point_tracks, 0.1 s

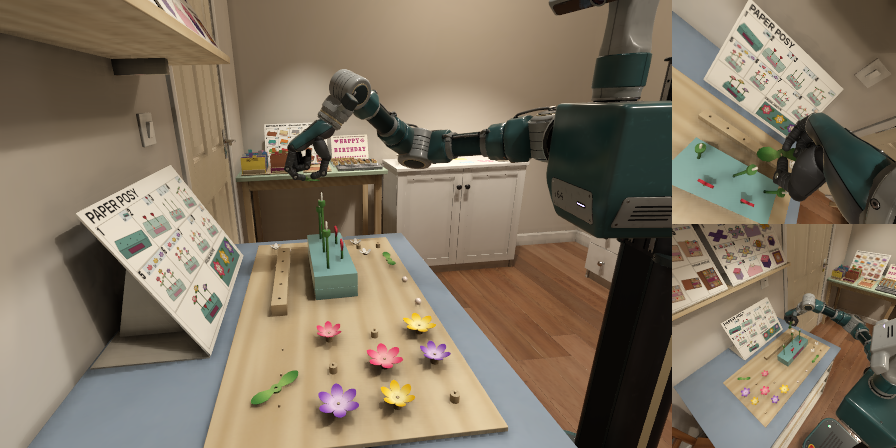R -64 -97 829, 4 95 32, -99 8 -12, 2, tips 17 33 106, 18 58 108, 6 43 68, -10 41 61, -22 40 55. Base. Camera 404, -3 -95 -32
0: (303.6, 126.3, 0.791)
1: (311.8, 180.3, 0.830)
2: (302.0, 180.9, 0.828)
3: (0.017, 0.033, 0.106)
4: (0.018, 0.058, 0.108)
5: (0.006, 0.043, 0.068)
6: (-0.010, 0.041, 0.061)
7: (-0.022, 0.040, 0.055)
base: (0.000, 0.000, 0.000)

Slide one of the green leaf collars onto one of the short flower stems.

0: (309.4, 129.1, 0.837)
1: (316.9, 180.1, 0.876)
2: (308.6, 180.7, 0.874)
3: (0.017, 0.036, 0.105)
4: (0.019, 0.055, 0.106)
5: (0.006, 0.043, 0.069)
7: (-0.021, 0.040, 0.055)
